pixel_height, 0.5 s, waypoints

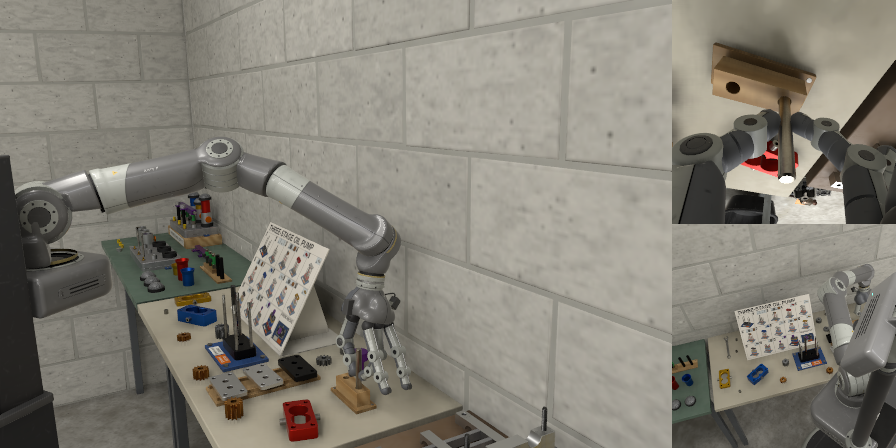R 31 561 1172, -16 98 -14, 67 0 -74, 6, tips 0 -15 175, 30 106 171, 0 14 177, -30 105 172. Base. Camera 645, -1 21 98, 100 3 0

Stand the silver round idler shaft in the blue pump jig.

R346344132500500500494t500520490i500489505m500467482r500503498 B500500500
